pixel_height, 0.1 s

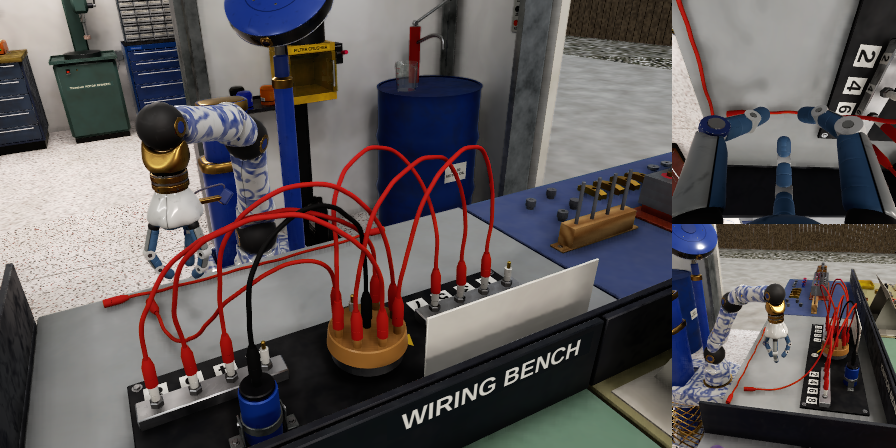R -287 456 762, -2 100 -4, 0 -4 -100, 38, tips 0 -27 147, 23 13 146, -23 13 146. Base. Camera 592, -2 45 89, 100 4 0

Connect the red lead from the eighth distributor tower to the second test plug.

R174268131506518505501i500500500m500500500 B500500500
